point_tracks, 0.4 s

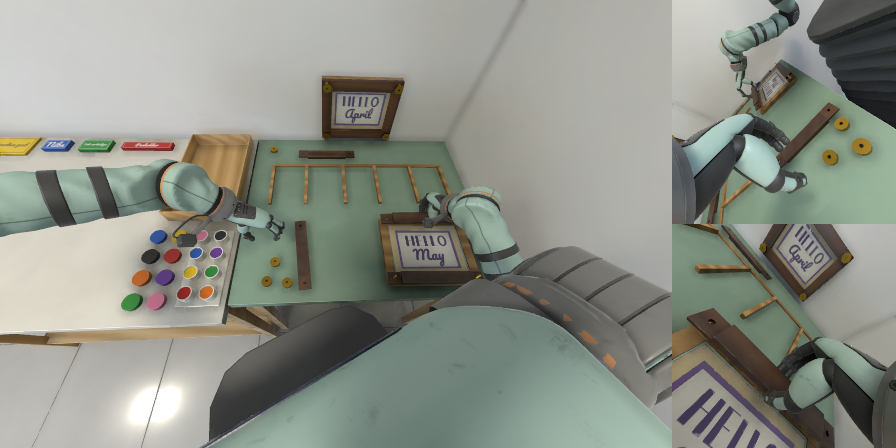R 253 -22 638, -4 51 86, -3 -86 51, 27, tips 12 19 104, 17 59 105, 4 60 105. L -168 30 521, -5 52 86, -99 9 -11, 42, tips 12 -12 105, 18 -67 105, 3 -66 105. Base. Head -27 53. Camera 572, 5 -52 -86
0: (442.5, 188.1, 0.535)
1: (425.6, 222.4, 0.626)
2: (421.8, 208.3, 0.650)
3: (0.012, 0.019, 0.104)
4: (0.017, 0.059, 0.105)
5: (0.004, 0.060, 0.105)
10: (248.2, 205.8, 0.418)
11: (249.1, 237.1, 0.518)
12: (276.3, 234.5, 0.524)
13: (0.012, -0.012, 0.105)
14: (0.018, -0.067, 0.105)
15: (0.003, -0.066, 0.105)
base: (0.000, 0.000, 0.000)
head: (-0.473, 0.932)

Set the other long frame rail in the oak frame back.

0: (442.4, 189.0, 0.538)
1: (424.9, 220.7, 0.633)
2: (422.3, 211.1, 0.649)
3: (0.013, 0.032, 0.101)
4: (0.018, 0.051, 0.103)
5: (0.004, 0.055, 0.104)
10: (248.2, 205.8, 0.418)
11: (249.1, 237.1, 0.517)
12: (276.4, 234.6, 0.524)
